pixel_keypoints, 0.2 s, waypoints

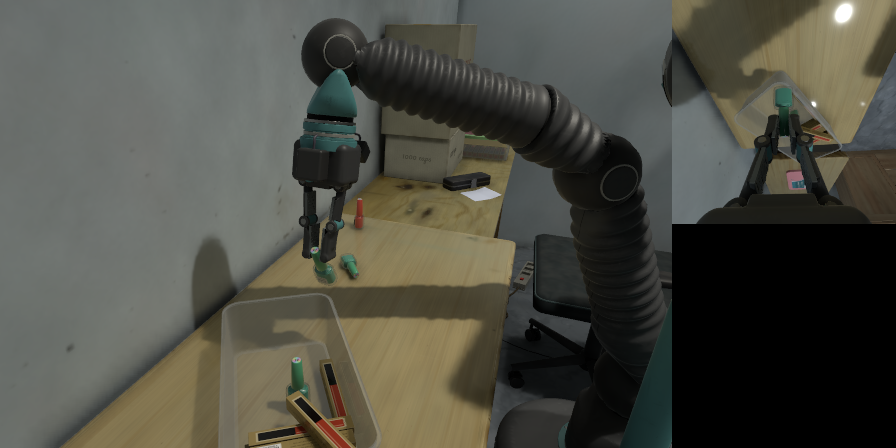R -21 30 577, -9 97 24, 90 18 -40, 12. Camera 424, 0 -92 -40

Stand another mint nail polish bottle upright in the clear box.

R485398491462538465475545469
